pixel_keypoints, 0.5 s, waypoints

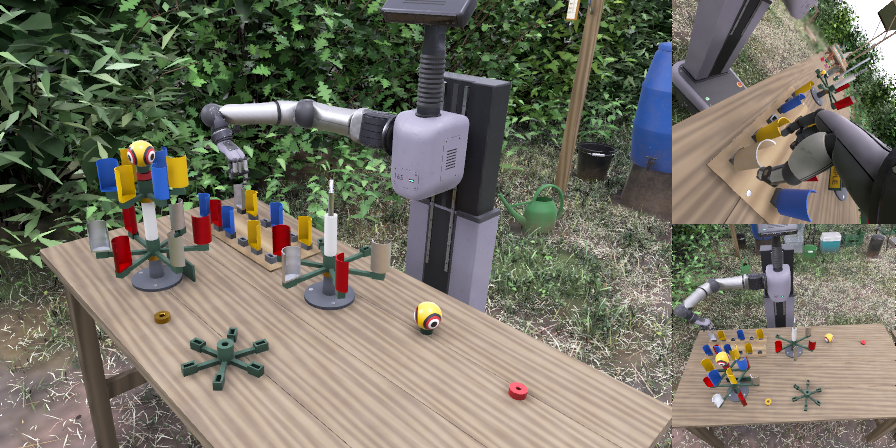R -296 -139 1681, -2 91 41, 71 30 -64, 35, tips 13 6 105, 13 72 106, 5 36 62, -8 34 55. Base. Camera 686, 2 -91 -41

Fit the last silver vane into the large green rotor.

R400386506398440504407446507t500505500i500496500m500500500r500500500 B500500500
